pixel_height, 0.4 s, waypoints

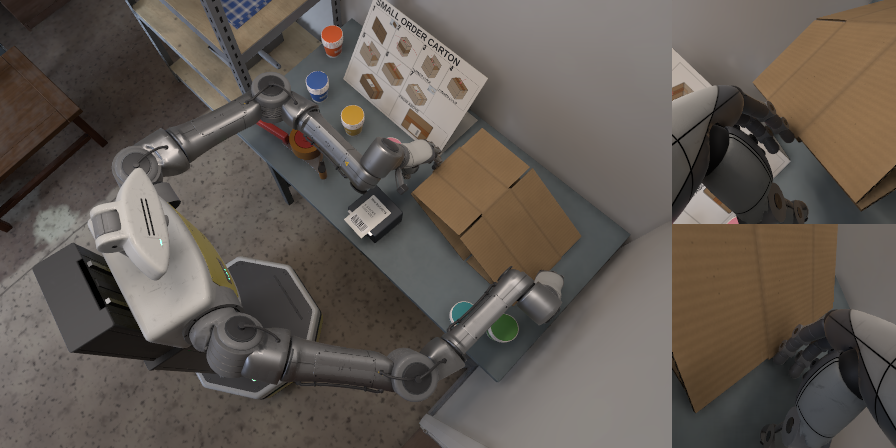R 469 1348 225, 21 95 -25, 46 13 88, 61, tips 13 13 134, 30 92 136, 7 88 135, -11 89 131. L 148 1240 569, 5 100 6, -86 8 -50, 60, tips 12 -13 134, 30 -90 135, 7 -89 135, -11 -89 131. Base. Camera 1374, -7 95 32, 100 7 0

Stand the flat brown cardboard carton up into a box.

R521278019522497520509t499500500i509517497m500500500r500500500 L416157192509499490502t500500500i509496500m500500500r500499500 B500500500
